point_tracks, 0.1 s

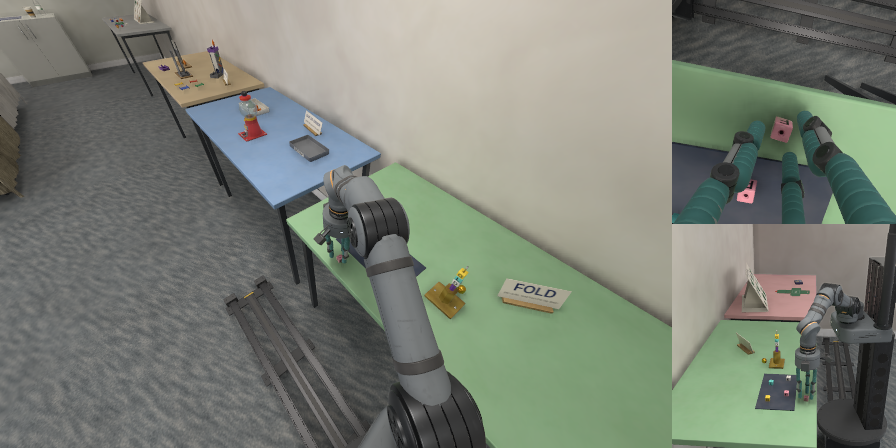R 13 100 854, 0 68 73, -100 3 -3, 39. Base. Camera 732, 0 -68 -74
0: (339.1, 229.1, 0.766)
1: (347.5, 252.4, 0.855)
2: (330.0, 253.0, 0.853)
base: (0.000, 0.000, 0.000)

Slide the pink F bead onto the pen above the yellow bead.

0: (339.1, 231.5, 0.775)
1: (347.4, 254.3, 0.864)
2: (330.1, 254.8, 0.863)
